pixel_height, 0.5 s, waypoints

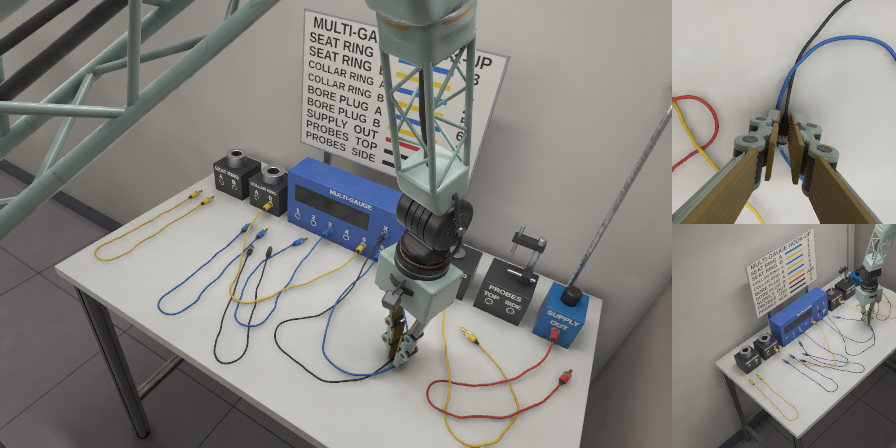R 177 721 530, 0 100 0, -64 0 77, 12. Base. Camera 754, 5 62 79, 100 -8 0

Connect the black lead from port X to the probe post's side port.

R433322098499486500489 B500500500
